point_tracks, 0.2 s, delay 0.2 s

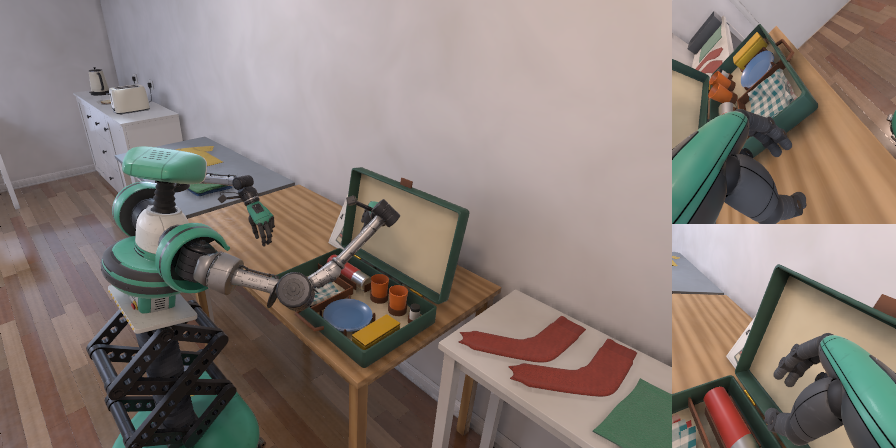R 94 5 1476, -30 59 75, 25 -71 66, 33, tips 15 23 124, 24 71 125, 6 70 125, -10 40 66, -21 39 60. L -281 56 1700, 6 87 49, -63 -35 70, 49, tips 15 -15 124, 24 -79 125, 6 -79 125, -10 -41 66, -22 -39 60. Base. Camera 973, -1 -88 -47
0: (377.3, 201.5, 1.386)
1: (362.1, 230.4, 1.459)
2: (365.4, 218.9, 1.494)
3: (0.015, 0.023, 0.124)
4: (0.024, 0.071, 0.125)
5: (0.006, 0.070, 0.125)
6: (-0.010, 0.040, 0.066)
7: (-0.021, 0.039, 0.060)
10: (255.7, 209.6, 1.642)
11: (255.6, 234.6, 1.724)
12: (265.1, 241.4, 1.676)
13: (0.015, -0.015, 0.124)
14: (0.024, -0.079, 0.125)
15: (0.006, -0.079, 0.125)
16: (-0.010, -0.041, 0.066)
17: (-0.022, -0.039, 0.060)
base: (0.000, 0.000, 0.000)

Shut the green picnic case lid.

0: (391.3, 190.8, 1.355)
1: (373.0, 215.6, 1.442)
2: (380.7, 205.0, 1.470)
6: (-0.010, 0.040, 0.065)
7: (-0.022, 0.039, 0.059)
10: (256.1, 209.6, 1.643)
11: (255.7, 234.5, 1.726)
12: (265.2, 241.4, 1.678)
16: (-0.010, -0.040, 0.066)
17: (-0.021, -0.039, 0.060)
